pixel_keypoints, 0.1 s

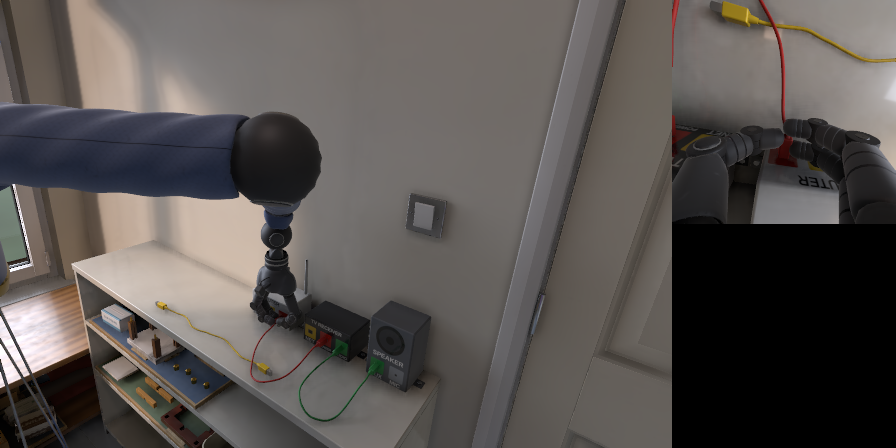R -160 270 1042, -5 93 36, -88 -22 43, 2, tips 0 -12 159, 15 8 157, -15 17 161. Camera 652, 6 -94 -34

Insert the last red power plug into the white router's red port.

R440589500443647502438645498t500498497i500506501m500496497
